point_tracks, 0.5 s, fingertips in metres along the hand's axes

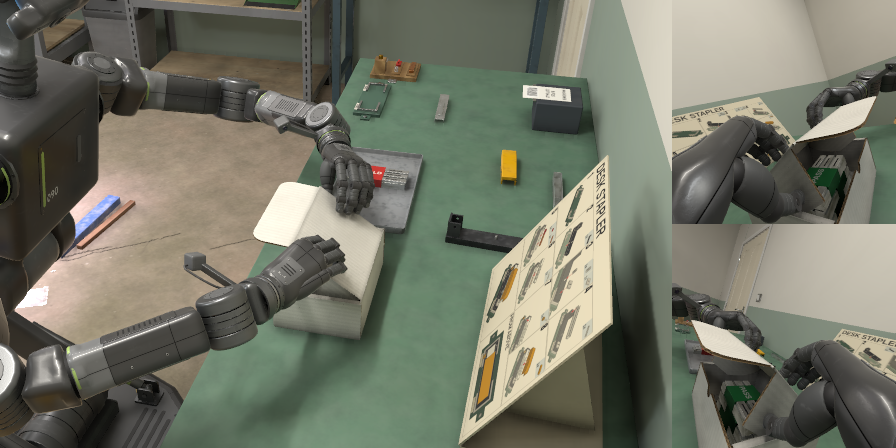R -39 71 1206, 25 18 95, 65 -76 -3, 46, tips 16 17 124, 21 77 125, 3 77 125, -12 78 122, -27 79 109. L 0 -26 1351, -7 97 -24, -41 19 89, 46, tips 16 -17 124, 21 -78 126, 4 -77 125, -12 -78 122, -28 -80 110. Base. Camera 845, 1 -83 -56
0: (286.2, 257.4, 1.092)
1: (296.5, 283.6, 1.207)
2: (323.5, 252.0, 1.205)
3 thumb: (0.016, 0.017, 0.124)
4 index: (0.021, 0.077, 0.125)
5 middle: (0.003, 0.077, 0.125)
6 ring: (-0.012, 0.078, 0.122)
7 little: (-0.027, 0.079, 0.109)
10: (339.6, 144.2, 1.379)
11: (327.3, 212.1, 1.380)
12: (342.7, 204.5, 1.321)
13 thumb: (0.016, -0.017, 0.124)
14 index: (0.021, -0.078, 0.126)
15 middle: (0.004, -0.077, 0.125)
16 ring: (-0.012, -0.078, 0.122)
17 little: (-0.028, -0.080, 0.110)
base: (0.000, 0.000, 0.000)

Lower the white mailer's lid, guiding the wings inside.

0: (285.3, 258.7, 1.094)
1: (296.2, 284.8, 1.208)
2: (322.9, 253.0, 1.206)
3 thumb: (0.016, 0.016, 0.124)
7 little: (-0.027, 0.080, 0.109)
10: (338.8, 145.1, 1.381)
11: (327.1, 213.1, 1.381)
12: (342.3, 205.1, 1.322)
13 thumb: (0.016, -0.016, 0.125)
14 index: (0.021, -0.077, 0.126)
